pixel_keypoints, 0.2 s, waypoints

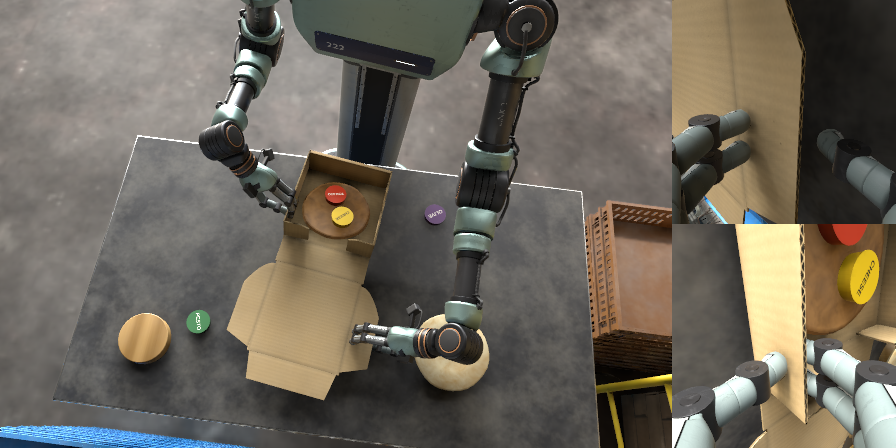R -117 -33 1178, 51 59 63, 82 -11 -56, 0, tips 0 -6 144, 12 9 147, -12 10 146. L 65 262 1110, -72 14 68, 64 51 58, 44, tips 0 31 146, 12 -30 147, -12 -30 147. Base. Camera 1172, 3 -38 -93

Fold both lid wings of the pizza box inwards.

R418431502446480504454478500t500516492i500480490m500483491 L566671501531678499515664503t500500500i500500500m500500500 B500500500
